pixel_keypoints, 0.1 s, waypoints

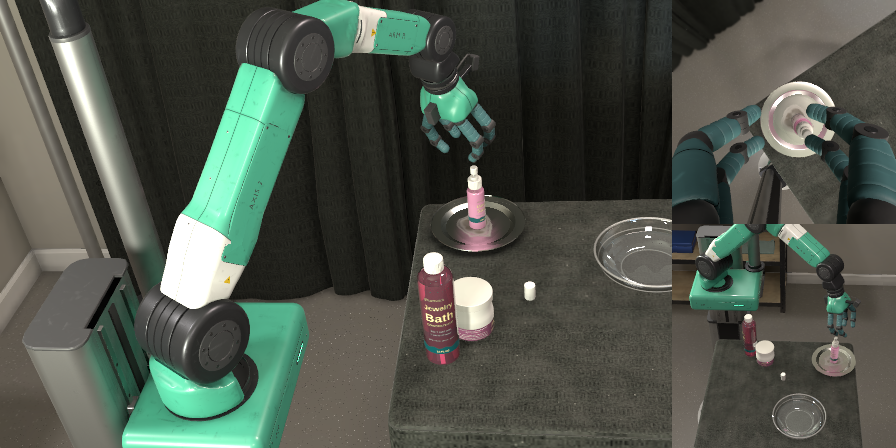R 223 -141 1577, 34 60 73, 74 31 -60, 44, tips 18 -30 146, 18 30 146, -18 30 147, -18 -30 147. Camera 1001, -15 -80 -58

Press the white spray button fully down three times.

R609318505613381504640394506t500500500i500500500m500500500r500500500
